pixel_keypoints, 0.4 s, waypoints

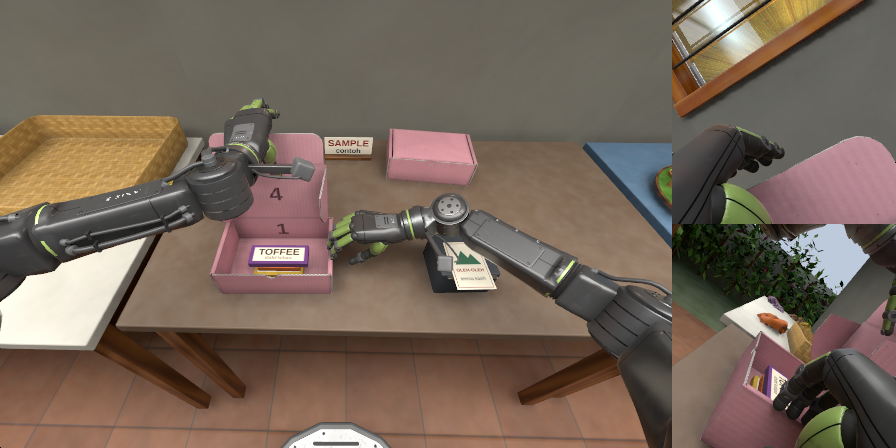R 18 68 625, -54 57 62, -84 -35 -41, 32, tips 15 24 125, 21 71 125, 4 71 125, -12 70 122, -27 72 109. L -117 -154 571, 11 -2 99, 8 100 1, 96, tips 15 12 123, 21 -104 125, 4 -107 125, -13 -107 122, -28 -103 103. Base. Head 0 49. Camera 592, 0 -66 -75

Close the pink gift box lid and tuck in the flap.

R543503509517555506498545511t500500500i500499500m500499500r500501500l500500500 L415351508t500500500i500499500m500501500r500500500l500499500 B500500500
